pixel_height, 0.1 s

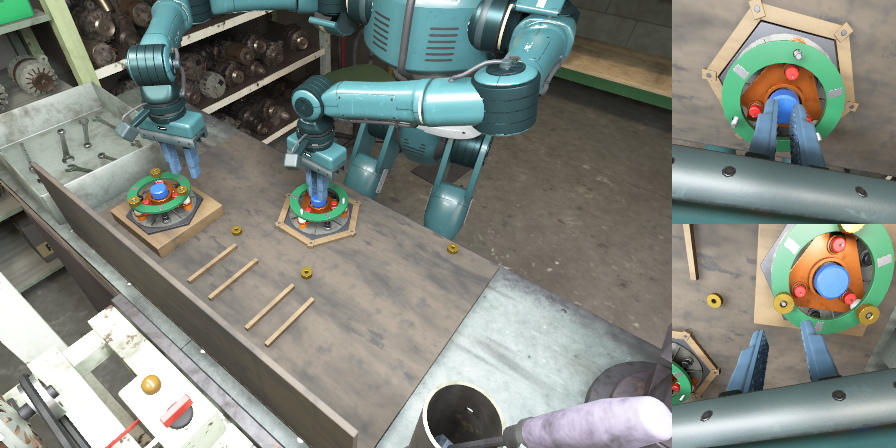R -294 512 656, 0 100 0, -95 0 31, 33. L -38 569 652, 0 100 0, -78 0 63, 13. Base. Camera 650, 0 71 70, 100 0 0

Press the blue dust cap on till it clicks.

R184168137500500500500 L318196067500500500500 B500500500
